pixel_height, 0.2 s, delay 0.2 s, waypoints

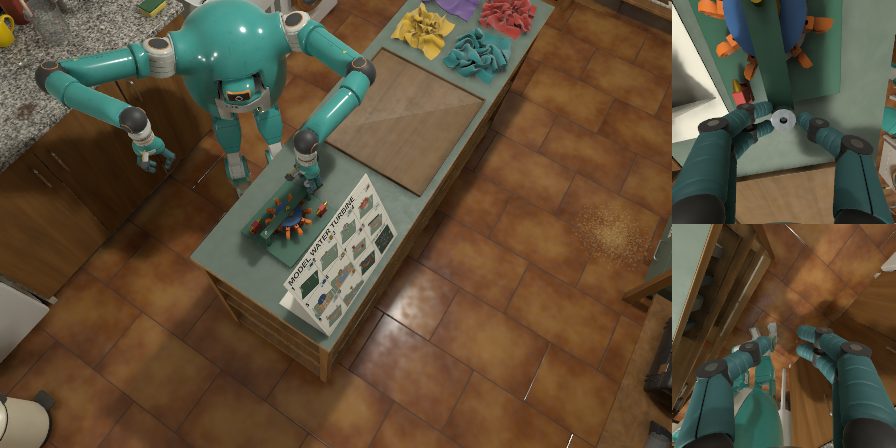R -531 1346 824, 1 100 -1, -100 0 -10, 28, tips 0 -23 145, 12 22 147, -12 22 147. L -58 1395 794, 0 100 0, -64 0 77, 26, tips 0 24 145, 12 -21 147, -12 -18 146. Base. Camera 1520, 2 91 42, 100 -2 0

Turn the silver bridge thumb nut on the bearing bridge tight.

R159164175500500500501t500500500i500500500m500500500 L307182125500500500503t500500500i500497500m500497500 B500500500
